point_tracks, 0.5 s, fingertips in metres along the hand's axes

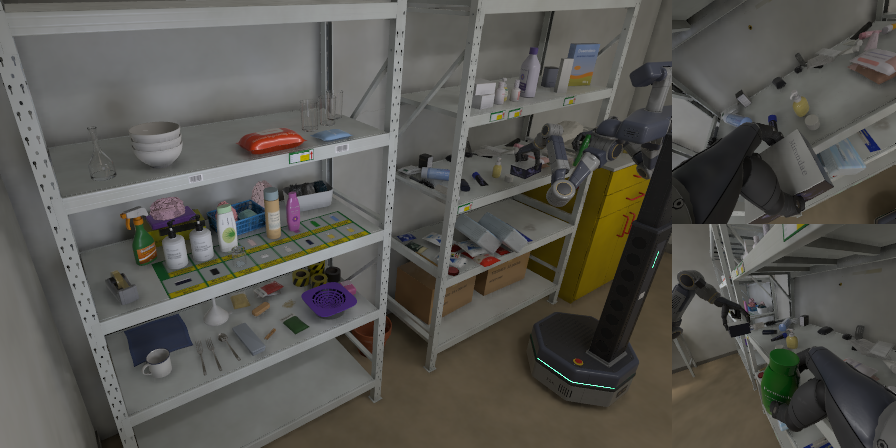R 1297 -391 2409, -36 90 -23, -93 -33 15, 29, tips 16 26 124, 24 70 125, 6 70 125, -10 43 56, -22 42 51. L 929 -286 2209, 14 83 54, 55 39 -74, 77, tips 15 -2 124, 24 -94 125, 6 -93 126, -10 -42 60, -22 -40 55. Base. Camera 942, 0 -88 -47
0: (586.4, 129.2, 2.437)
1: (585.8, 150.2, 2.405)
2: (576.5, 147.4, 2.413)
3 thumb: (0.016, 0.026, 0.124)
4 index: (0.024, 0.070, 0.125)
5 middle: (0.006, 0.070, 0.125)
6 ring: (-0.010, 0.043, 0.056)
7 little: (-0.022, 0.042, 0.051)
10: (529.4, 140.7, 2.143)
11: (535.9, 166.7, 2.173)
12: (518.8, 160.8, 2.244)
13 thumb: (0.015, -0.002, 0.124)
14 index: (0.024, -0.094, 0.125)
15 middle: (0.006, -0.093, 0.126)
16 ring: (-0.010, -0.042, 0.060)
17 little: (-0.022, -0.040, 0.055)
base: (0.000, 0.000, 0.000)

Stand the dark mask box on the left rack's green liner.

0: (586.4, 129.1, 2.435)
1: (584.4, 149.7, 2.405)
2: (577.9, 147.7, 2.410)
3 thumb: (0.019, 0.050, 0.116)
4 index: (0.022, 0.056, 0.121)
5 middle: (0.006, 0.059, 0.122)
7 little: (-0.021, 0.042, 0.051)
10: (529.3, 140.8, 2.142)
11: (534.4, 166.3, 2.177)
12: (520.0, 161.3, 2.238)
13 thumb: (0.015, -0.007, 0.125)
14 index: (0.024, -0.090, 0.126)
15 middle: (0.006, -0.090, 0.125)
17 little: (-0.021, -0.041, 0.054)
base: (-0.004, 0.101, -0.001)
